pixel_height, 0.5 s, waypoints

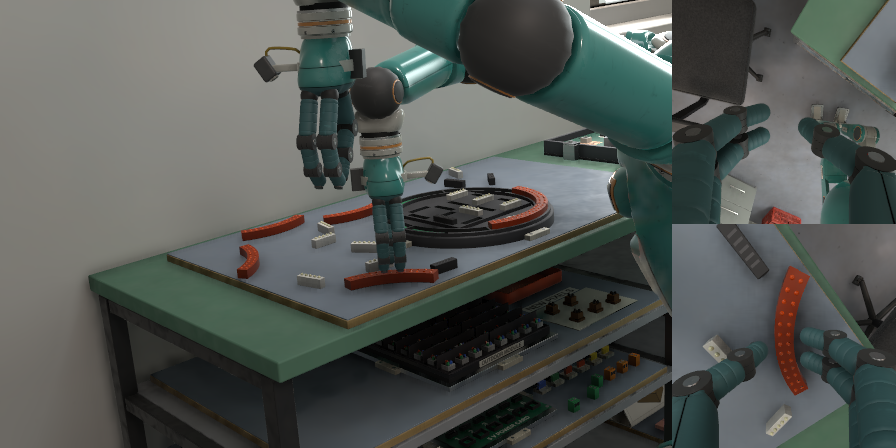R 41 412 1252, 1 100 -7, 2 -7 -100, 27, tips 0 -23 146, 12 22 147, -12 22 146. L -22 224 1002, -2 100 -5, 34 5 94, 24, tips 0 21 145, 12 -20 146, -12 -20 146. Base. Camera 463, -2 27 96, 100 9 0

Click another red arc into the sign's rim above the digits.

R389267035500500500501t500500500i500500500m500500500 L334170239500500500499t500500500i500500500m500500500 B500500500
